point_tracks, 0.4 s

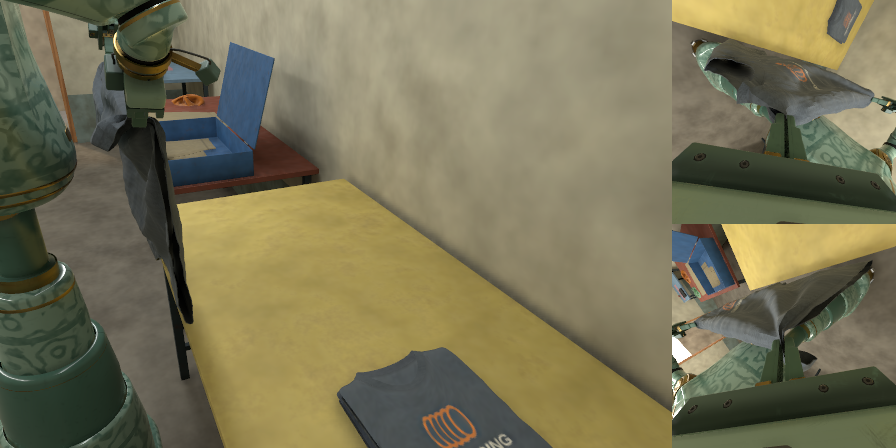R -304 -166 704, -40 40 83, 25 91 -32, 5. L -584 -421 1186, 20 95 -23, 43 -30 -85, 2. Base. Camera 726, 4 -89 -45
0: (141.6, 61.2, 0.605)
1: (136.9, 108.3, 0.708)
2: (138.7, 121.9, 0.700)
10: (105.8, 21.6, 1.214)
11: (109.8, 58.2, 1.177)
12: (109.7, 63.4, 1.196)
base: (0.000, 0.000, 0.000)

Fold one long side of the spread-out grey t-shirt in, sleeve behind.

0: (137.2, 78.8, 0.612)
1: (131.4, 123.0, 0.714)
2: (133.0, 137.5, 0.705)
10: (103.7, 30.8, 1.220)
11: (106.8, 67.8, 1.184)
12: (106.6, 72.3, 1.200)
